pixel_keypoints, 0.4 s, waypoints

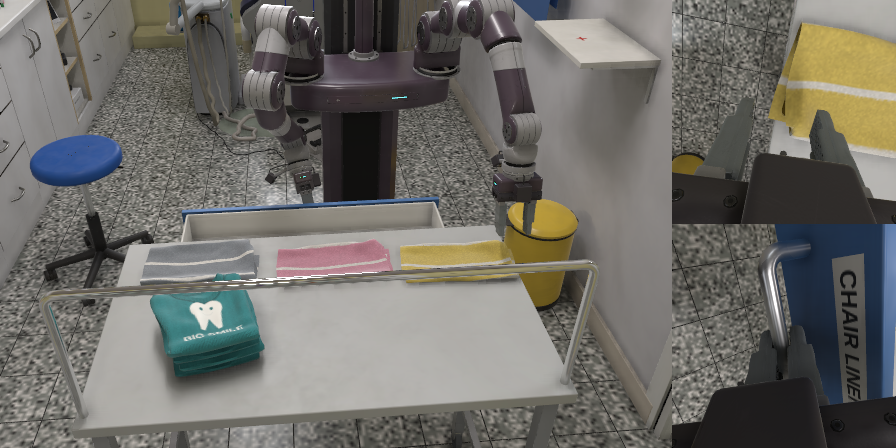R -67 -20 1771, 23 97 -1, 6 -3 -100, 12. L 393 9 1420, 3 92 39, -100 6 -6, 50. Base. Camera 1696, -1 -82 -57

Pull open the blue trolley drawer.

R465425500475488504475487496 L679428500660506500691504500
